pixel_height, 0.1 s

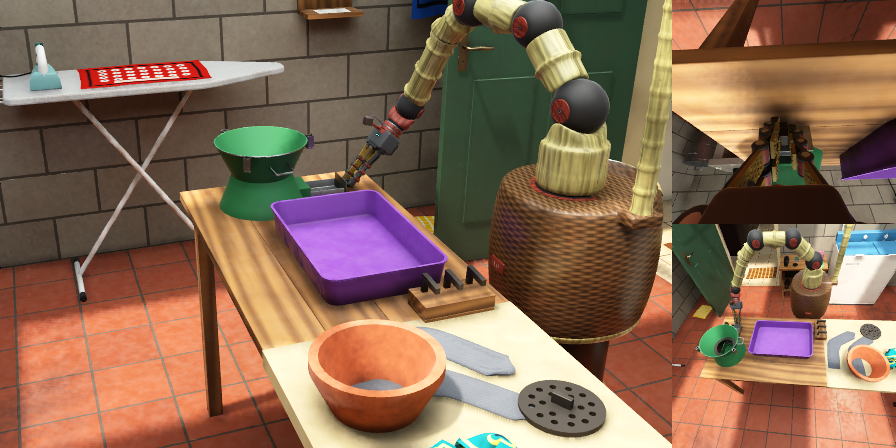R 53 890 2270, -62 75 -23, 35 0 -94, 11. Base. Camera 926, 0 42 91, 100 -1 0

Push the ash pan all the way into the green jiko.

R337180037500500501489 B500500500
